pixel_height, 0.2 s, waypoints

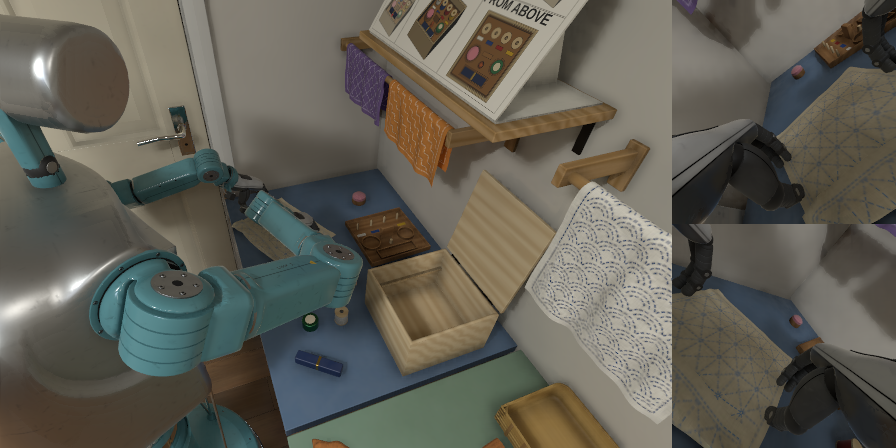R -87 772 781, 1 100 1, 71 -1 71, 32, tips 15 24 124, 21 71 125, 4 72 125. L -233 772 933, 1 100 1, -71 1 -71, 35, tips 15 -22 124, 21 -72 125, 4 -72 125. Base. Camera 807, 1 67 75, 100 -2 0

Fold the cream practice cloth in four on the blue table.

R299247021500500500503t500497500i500502500m500500500 L255211020499499500501t500500500i500500500m500500500 B500500500
